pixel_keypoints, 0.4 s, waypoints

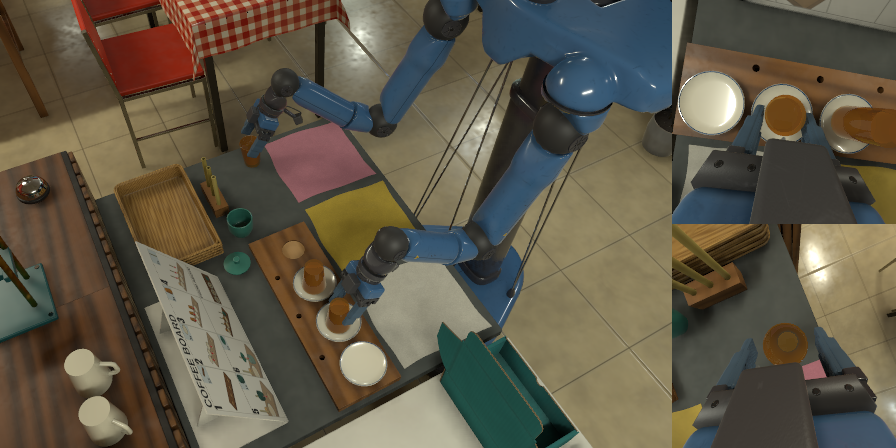R -246 -235 1710, -50 62 61, -28 -78 56, 83. L 15 201 1404, -46 71 53, -47 -70 53, 55. Base. Camera 2130, 3 -59 -81

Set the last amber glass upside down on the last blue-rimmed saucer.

R432336506417401505410363505 L530576499496602504515649496 B500500500
